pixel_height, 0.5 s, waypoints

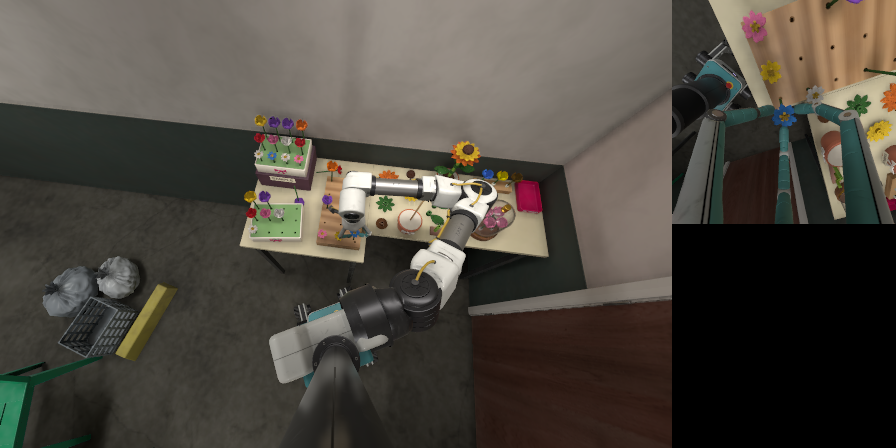R 70 1011 353, 9 99 5, 82 -10 56, 34, tips 0 -22 199, 21 12 199, -20 12 199. Base. Camera 1177, 0 93 36, 100 0 0

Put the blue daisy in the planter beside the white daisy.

R306222219499443502485t500510497i486492496m513492496 B500500500
